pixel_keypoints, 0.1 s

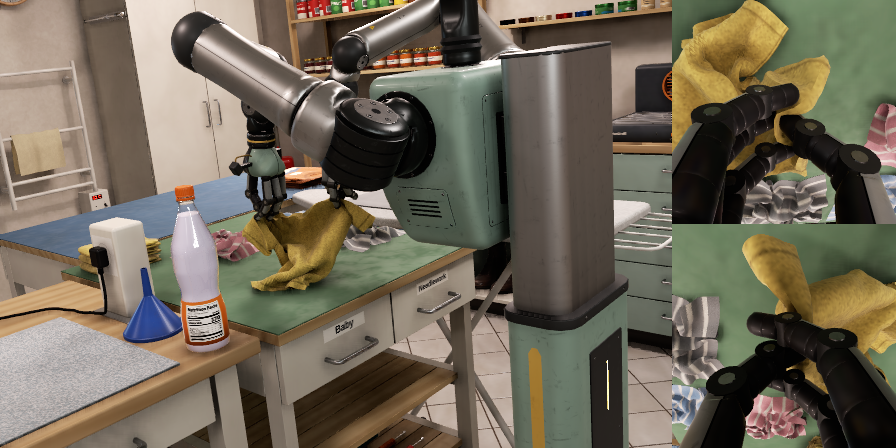R 14 -61 1589, 2 94 34, -50 31 -81, 0, tips 0 9 140, 23 -15 139, 0 22 152, -23 -14 138. L -154 -26 1564, 1 95 32, -78 -19 60, 0, tips 0 6 145, 23 1 144, 0 -12 148, -23 6 144. Base. Camera 1347, -10 -97 -24

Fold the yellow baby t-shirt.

R505365502506441504503445504t500517486i500500500m500463484r500500500 L425388489422468491430470491t500489494i500500500m500512496r500500500 B500500500
